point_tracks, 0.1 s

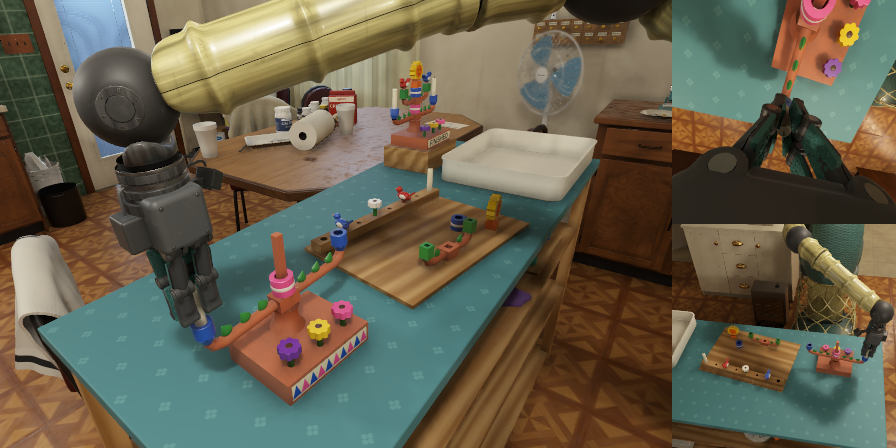R -165 89 482, 9 87 48, 74 27 -62, 8. Camera 436, -5 -90 -44
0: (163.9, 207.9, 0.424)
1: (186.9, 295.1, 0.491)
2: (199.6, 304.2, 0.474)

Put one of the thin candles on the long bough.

0: (168.1, 205.2, 0.428)
1: (188.7, 293.9, 0.492)
2: (200.4, 302.2, 0.476)
